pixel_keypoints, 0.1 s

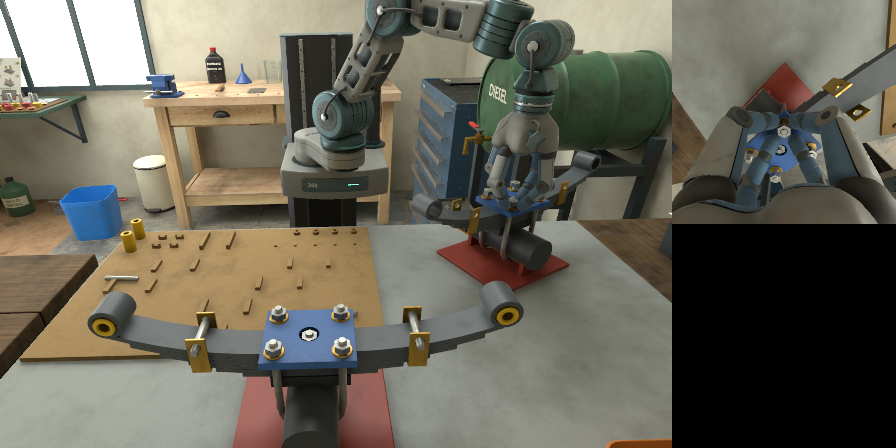R 329 -50 766, 2 88 47, -50 -40 77, 24, tips 0 -22 158, 22 0 157, 0 22 157, -22 0 157. Base. Camera 487, -2 -89 -46

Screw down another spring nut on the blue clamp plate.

R688364500684464502666453497t500503500i498500500m500498500r502500500 B500500500
